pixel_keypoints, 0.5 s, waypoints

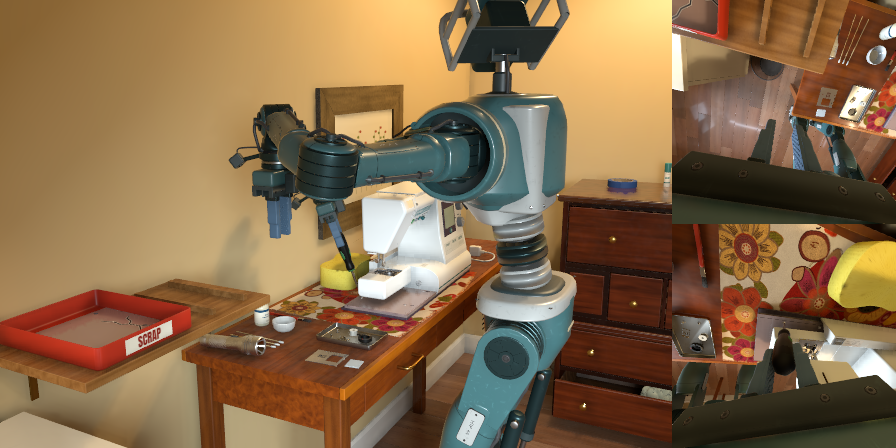R 11 45 1865, 34 91 22, 6 -26 96, 25. L -107 12 1318, 1 98 22, 48 -20 85, 24. Base. Camera 1382, -2 -98 -21

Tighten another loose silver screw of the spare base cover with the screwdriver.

R488465501502527509506523493 L442415500451504502436512498 B499500500
